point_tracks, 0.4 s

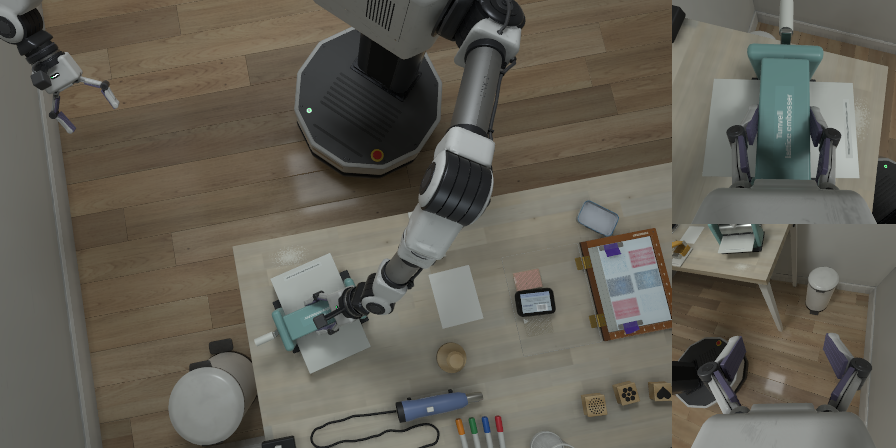R -513 -223 1029, 41 73 55, -88 48 2, 96. L -45 215 1130, -62 34 71, -39 -92 10, 60. Camera 1246, 1 -10 -99
0: (53.3, 67.3, 0.963)
1: (118.0, 105.1, 1.028)
2: (70.8, 131.4, 1.030)
10: (348.3, 303.5, 1.045)
11: (309.0, 298.9, 1.134)
12: (322.2, 330.8, 1.126)

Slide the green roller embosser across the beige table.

0: (53.4, 67.4, 0.963)
1: (118.1, 105.2, 1.028)
2: (70.8, 131.5, 1.030)
10: (344.8, 302.6, 1.046)
11: (307.8, 294.1, 1.136)
12: (313.0, 320.6, 1.129)
